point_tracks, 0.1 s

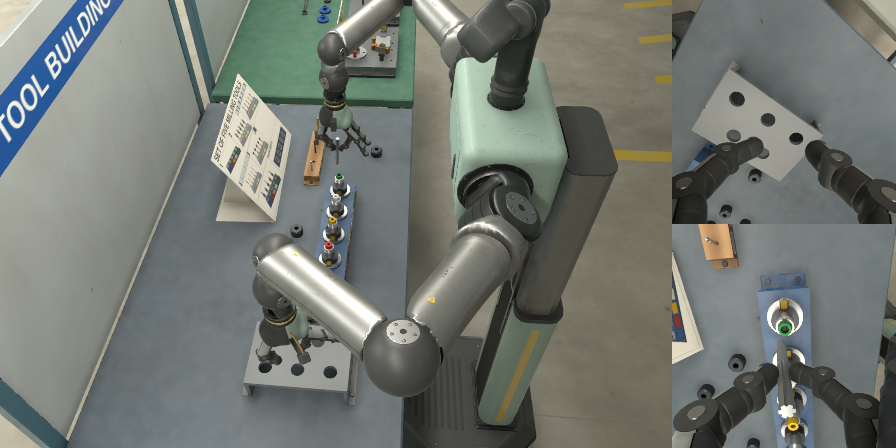R 4 -224 1637, 4 66 75, 99 6 -10, 6, tips 0 -13 145, 23 86 142, 0 11 147, -23 83 143. L -95 259 1148, 4 65 76, -90 36 -26, 32, tips 0 26 145, 23 -103 129, 0 -24 146, -23 -102 129. Base. Camera 1346, -5 -66 -75
0: (334.6, 111.3, 1.547)
1: (331.9, 144.8, 1.639)
2: (340.7, 145.2, 1.636)
3: (0.000, -0.013, 0.145)
4: (0.023, 0.086, 0.142)
5: (0.000, 0.011, 0.147)
6: (-0.023, 0.083, 0.143)
10: (281.4, 320.4, 1.057)
11: (276.1, 357.1, 1.141)
12: (299.7, 346.3, 1.155)
13: (0.000, 0.026, 0.145)
14: (0.023, -0.103, 0.129)
15: (0.000, -0.024, 0.146)
16: (-0.023, -0.102, 0.129)
base: (0.000, 0.000, 0.000)

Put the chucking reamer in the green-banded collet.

0: (334.2, 112.5, 1.550)
1: (332.9, 146.0, 1.641)
2: (339.8, 146.2, 1.639)
3: (0.000, -0.007, 0.142)
4: (0.023, 0.090, 0.139)
5: (0.000, 0.002, 0.143)
6: (-0.023, 0.084, 0.142)
10: (281.4, 320.7, 1.057)
11: (276.0, 357.3, 1.141)
12: (299.8, 346.5, 1.155)
14: (0.023, -0.103, 0.128)
